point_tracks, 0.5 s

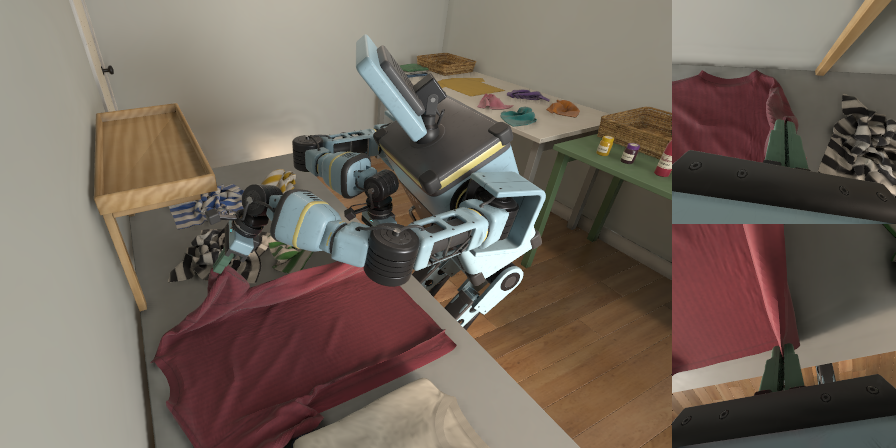R 118 72 1162, 0 83 56, -44 -50 75, 4. L -280 101 956, -57 74 35, -22 -56 80, 2. Base. Camera 1611, 0 -83 -56
0: (378.1, 213.0, 1.096)
1: (377.8, 250.1, 1.154)
2: (373.5, 245.7, 1.171)
10: (242.7, 228.6, 0.914)
11: (218.2, 262.5, 0.965)
12: (218.0, 268.4, 0.948)
base: (0.000, 0.000, 0.000)

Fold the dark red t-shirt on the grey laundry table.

0: (383.2, 222.2, 1.082)
1: (382.9, 259.5, 1.139)
2: (378.0, 254.3, 1.159)
10: (248.3, 249.6, 0.893)
11: (222.9, 283.3, 0.944)
12: (222.9, 289.3, 0.927)
